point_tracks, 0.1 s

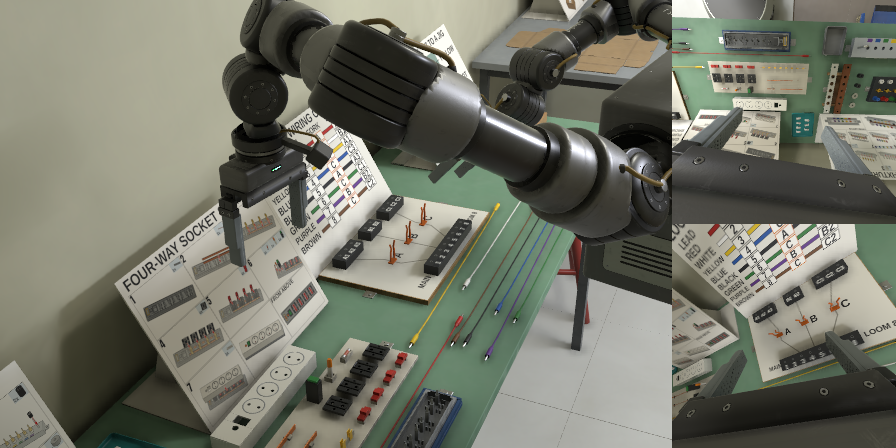R 235 -105 1781, -60 61 51, 56 -14 82, 110. L -89 16 1139, 5 87 49, -62 41 -67, 110. Base. Camera 998, -5 -87 -49
0: (487.7, 134.5, 1.720)
1: (433.2, 175.5, 1.728)
2: (461.2, 169.8, 1.835)
10: (260.2, 153.3, 1.080)
11: (234.2, 256.7, 1.095)
12: (299.9, 215.6, 1.182)
base: (0.000, 0.000, 0.000)

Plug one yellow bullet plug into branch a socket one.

0: (488.1, 139.8, 1.723)
1: (435.5, 183.1, 1.731)
2: (457.1, 168.8, 1.841)
10: (260.1, 153.6, 1.080)
11: (234.2, 257.0, 1.095)
12: (299.9, 215.8, 1.182)
